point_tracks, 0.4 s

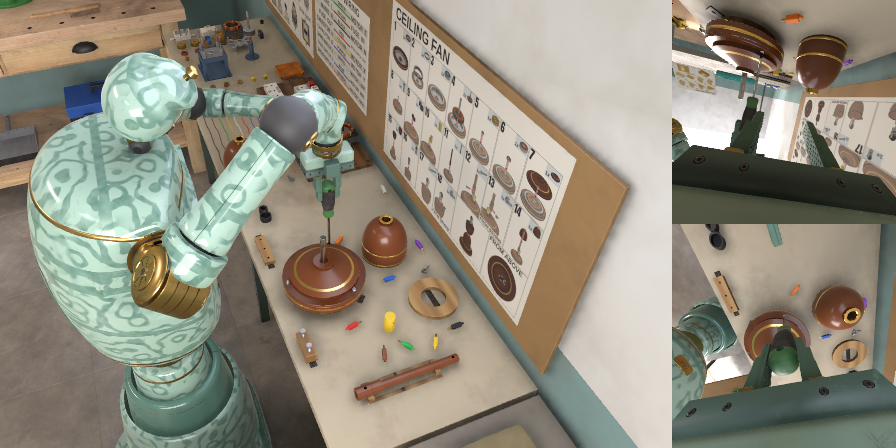R -19 -71 1332, 1 73 68, 94 -23 23, 31. L -13 -139 1465, 43 81 -40, 89 -32 32, 55. Base. Camera 1103, -1 -72 -70
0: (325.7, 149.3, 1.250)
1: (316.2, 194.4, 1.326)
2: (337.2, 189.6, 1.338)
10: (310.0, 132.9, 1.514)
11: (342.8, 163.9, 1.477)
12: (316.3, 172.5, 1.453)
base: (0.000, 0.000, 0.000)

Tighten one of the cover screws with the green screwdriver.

0: (325.1, 147.0, 1.246)
1: (319.3, 193.9, 1.318)
2: (334.1, 187.0, 1.335)
10: (310.2, 133.0, 1.514)
11: (343.1, 164.0, 1.477)
12: (316.6, 172.6, 1.453)
